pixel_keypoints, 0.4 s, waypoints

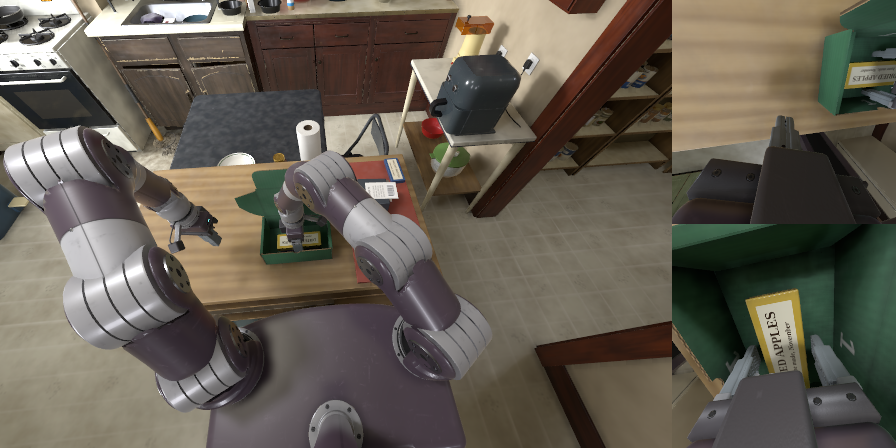R -128 55 880, 0 53 85, -10 -84 53, 74. L -357 49 753, 17 52 84, 98 1 -21, 0. Base. Head -6 58. Camera 1711, 0 -53 -85

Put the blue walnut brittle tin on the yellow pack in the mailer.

R458474416464525424463488428 L353491500383523499375523501 B500500500
